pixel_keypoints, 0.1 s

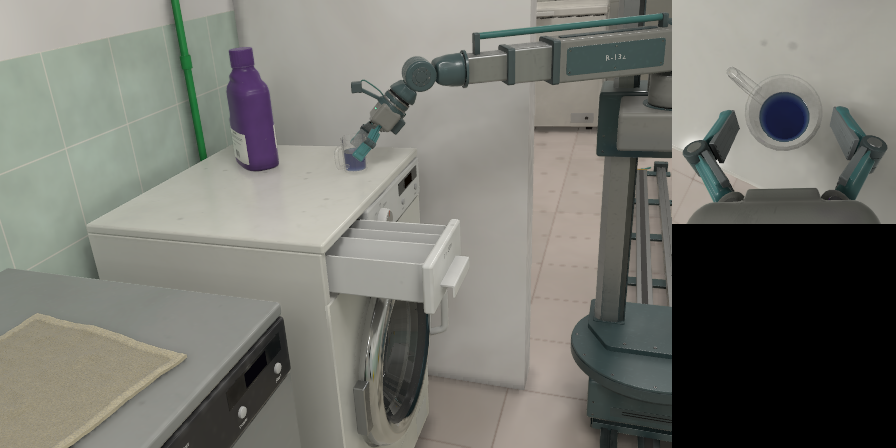R 44 -168 1518, -62 73 29, -3 -38 92, 96. Base. Camera 1323, -10 -92 -38

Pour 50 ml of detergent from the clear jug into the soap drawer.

R547333501 B500500500
